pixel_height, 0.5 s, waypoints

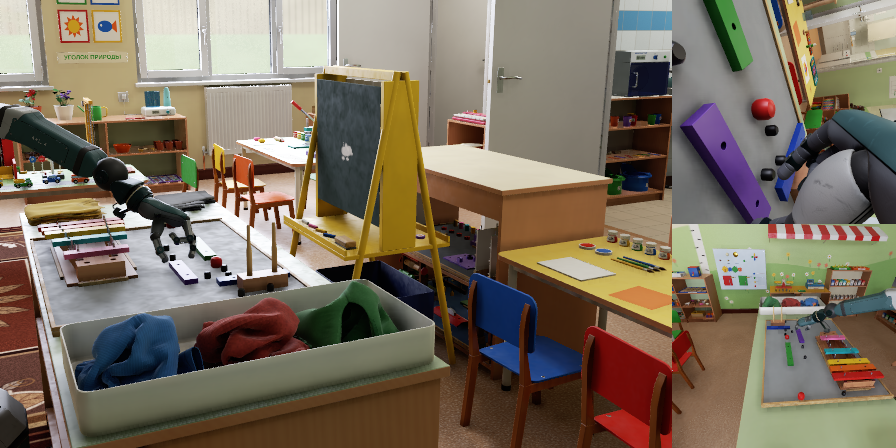R -353 472 1575, 24 82 -51, 94 -6 34, 26, tips 15 19 124, 15 76 125, 7 43 74. Base. Camera 534, 0 25 97, 100 0 0

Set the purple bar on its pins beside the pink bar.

R180254058491489504500t500500500i500500500m500500500
